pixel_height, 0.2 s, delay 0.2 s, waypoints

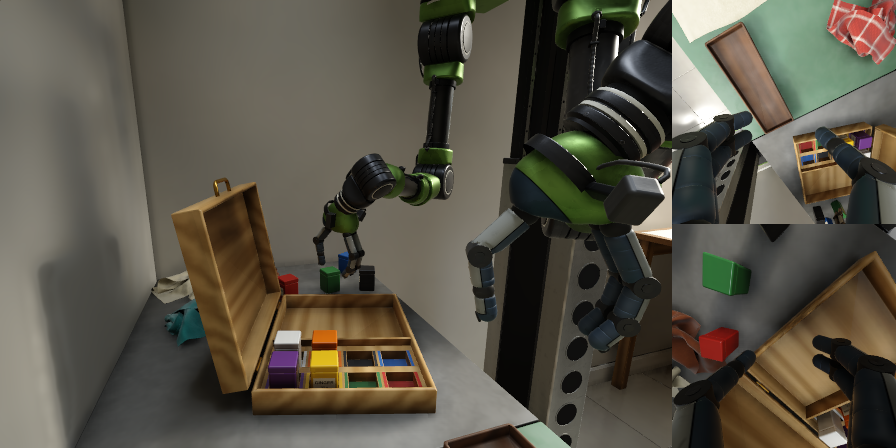R -3 279 797, -11 99 7, 79 14 -60, 62, tips 0 -40 146, 12 39 146, -12 39 146. L 177 145 281, -9 100 3, -96 -9 26, 69, tips 0 43 145, 12 -42 146, -12 -43 146. Base. Camera 399, 0 22 98, 100 0 0

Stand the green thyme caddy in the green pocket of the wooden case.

R330256108499535498501t500500500i500500500m500500500 L541315255500500500501t500500500m500499500 B500500500
